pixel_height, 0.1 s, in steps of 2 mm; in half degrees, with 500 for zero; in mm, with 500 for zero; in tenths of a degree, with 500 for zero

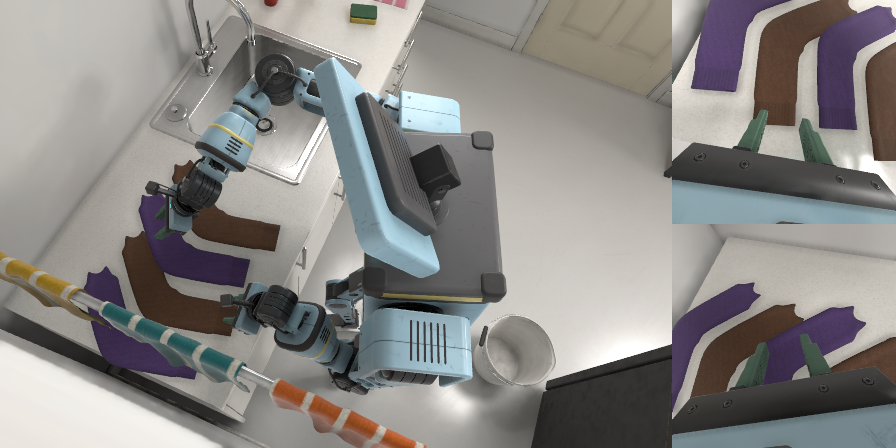R -363 1151 527, -62 78 -10, -14 1 99, 45. L -165 1184 320, -56 81 17, 30 0 96, 45. Base. Camera 2173, 7 90 43, 100 -7 0

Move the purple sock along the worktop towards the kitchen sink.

R160225511500500500500 L233309494500500500500 B525496552
